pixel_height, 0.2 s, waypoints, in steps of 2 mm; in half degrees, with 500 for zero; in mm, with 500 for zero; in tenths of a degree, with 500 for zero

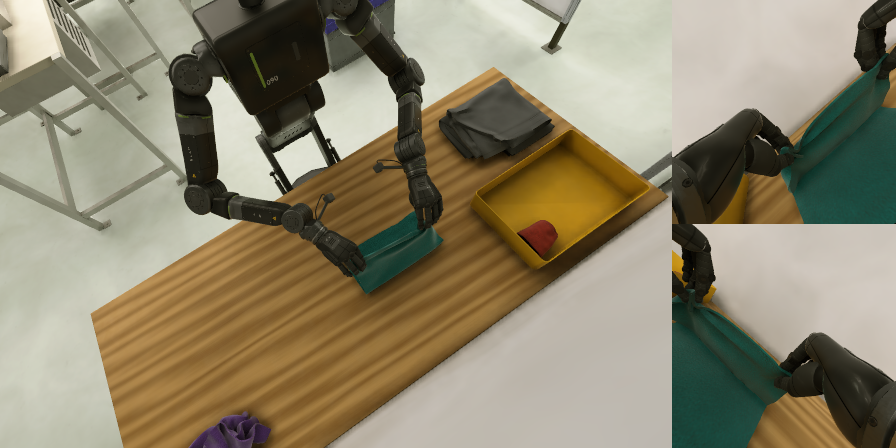R -47 868 259, 45 82 -35, 65 -57 -50, 0, tips 13 37 126, 19 51 126, 5 50 126, -12 47 122, -28 49 109. L 135 868 372, 11 82 -56, -17 57 80, 0, tips 14 -36 125, 21 -51 126, 5 -52 126, -13 -47 122, -28 -49 110. Base. Camera 1786, -12 91 40, 99 14 0

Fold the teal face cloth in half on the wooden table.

R357261455499500499500t505532486i500483493m500493496r500500500l500500500 L418220454498500499499t504471488i498517493m499508495r500500500l501500500 B500500500
